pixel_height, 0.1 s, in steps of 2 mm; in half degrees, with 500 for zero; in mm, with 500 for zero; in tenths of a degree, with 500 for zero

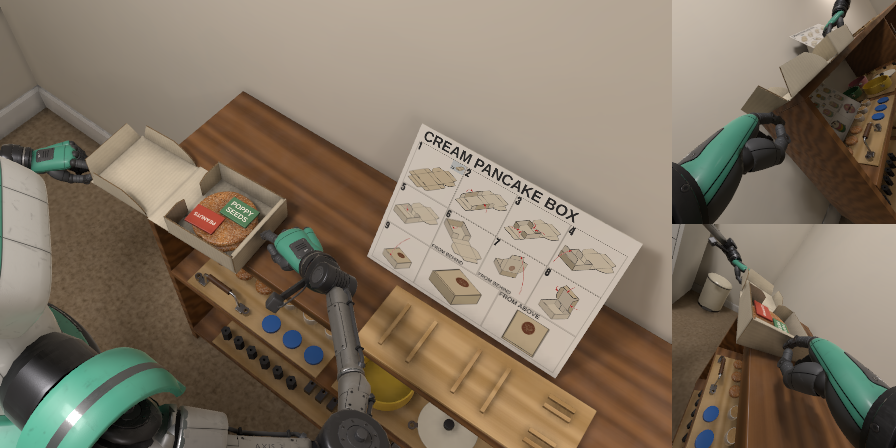R -101 1166 717, -17 94 29, -48 -34 81, 0, tips 32 78 94, 29 110 121, 5 40 64, -10 38 59, -22 37 54. L -555 1251 985, 58 81 8, -80 59 -11, 0, tips 33 -78 94, 29 -110 121, 5 -40 64, -10 -38 59, -22 -37 55. Base. Camera 1948, 0 82 57, 100 0 0

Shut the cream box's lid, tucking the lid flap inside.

R284260391t500500500i500500500m500500500r500500500l501500500 L096180350500500500500t500500500i500499500m500501501r500500501l500500500
